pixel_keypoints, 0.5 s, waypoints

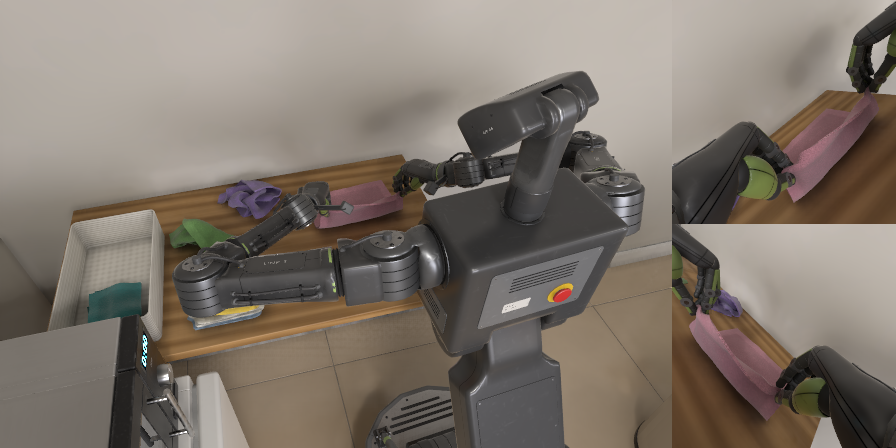R 178 -85 1309, -28 55 79, -61 -73 29, 1, tips 14 46 125, 21 63 125, 4 60 127, -12 54 122, -28 56 109. L -24 -36 1269, 19 43 88, -5 90 -43, 0, tips 14 -38 125, 19 -53 126, 3 -50 126, -13 -47 122, -28 -49 109. Base. Camera 1863, -3 -71 -71

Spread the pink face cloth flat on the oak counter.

R590439498571481500568476497t503521491i500490497m501489495r500499500l500500500 L484476497495511498495500498t504476490i500516494m501509495l500500500 B500500500
